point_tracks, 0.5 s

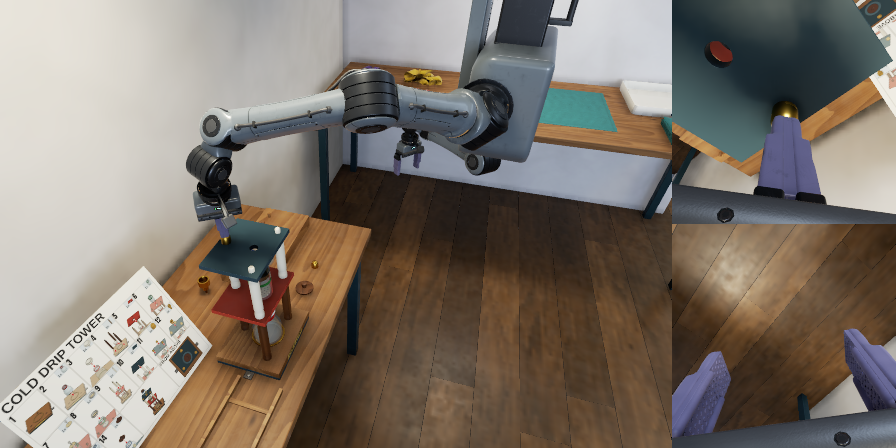R 299 -236 1856, 1 79 62, -85 33 -41, 94. L -263 14 1030, -6 62 78, -95 19 -23, 0. Base. Camera 1763, -1 -78 -62
0: (408.4, 141.5, 1.781)
1: (416.1, 163.4, 1.879)
2: (395.0, 171.0, 1.832)
10: (215.2, 194.7, 0.936)
11: (218.5, 229.8, 1.028)
12: (227.2, 228.1, 1.033)
base: (0.000, 0.000, 0.000)

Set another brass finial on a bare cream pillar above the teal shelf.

0: (408.4, 141.6, 1.781)
1: (416.1, 163.4, 1.879)
2: (395.0, 171.0, 1.832)
10: (212.8, 186.5, 0.922)
11: (206.8, 224.6, 1.009)
12: (235.4, 219.0, 1.024)
